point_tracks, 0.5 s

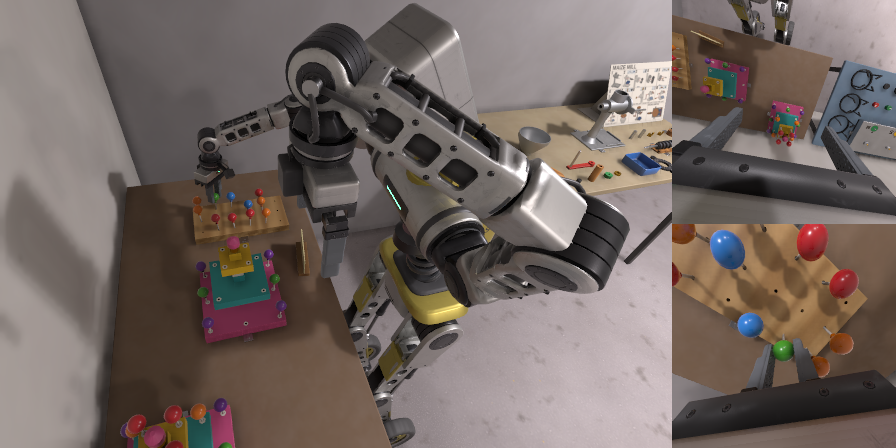R -401 -91 1281, -12 74 66, -40 57 -72, 26. L -24 8 490, -9 70 71, 29 70 -65, 110. Base. Camera 962, 9 -70 -71
0: (210.3, 164.8, 1.201)
1: (217.9, 191.7, 1.297)
2: (209.2, 199.0, 1.264)
10: (321.6, 150.9, 0.404)
11: (330.4, 269.8, 0.447)
12: (303.3, 196.0, 0.532)
base: (0.000, 0.000, 0.000)

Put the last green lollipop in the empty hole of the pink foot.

0: (205.0, 145.5, 1.131)
1: (213.5, 175.9, 1.225)
2: (204.3, 182.5, 1.194)
10: (321.4, 150.8, 0.404)
11: (330.2, 269.8, 0.448)
12: (303.1, 195.9, 0.532)
